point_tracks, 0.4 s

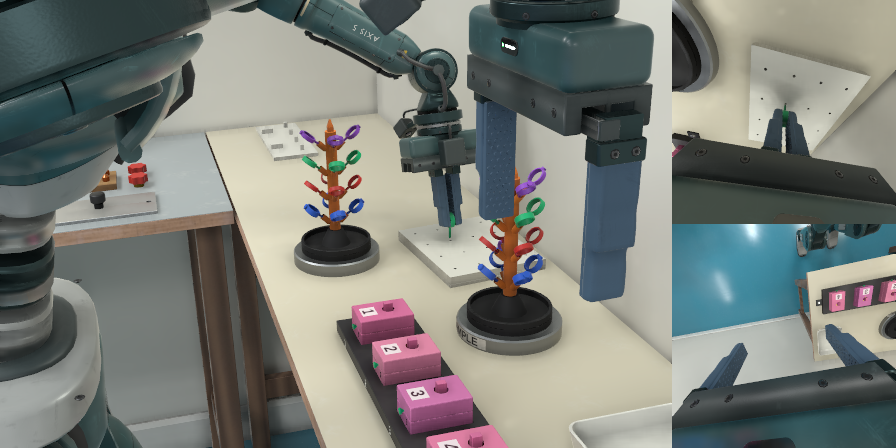R 117 5 488, 5 93 37, -27 -35 90, 110. L 164 -10 1250, 14 98 13, 94 -17 28, 7. Base. Camera 515, -5 -93 -37
0: (552.4, 14.4, 0.444)
1: (607.0, 278.0, 0.430)
2: (492.2, 194.9, 0.547)
10: (438.9, 133.2, 1.234)
11: (457.2, 214.7, 1.254)
12: (440.3, 217.8, 1.247)
base: (0.000, 0.000, 0.000)

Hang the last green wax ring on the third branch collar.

0: (552.1, 14.3, 0.444)
1: (606.8, 278.0, 0.430)
2: (492.1, 194.9, 0.547)
10: (429.8, 107.9, 1.234)
11: (445.8, 190.9, 1.245)
12: (432.3, 192.7, 1.242)
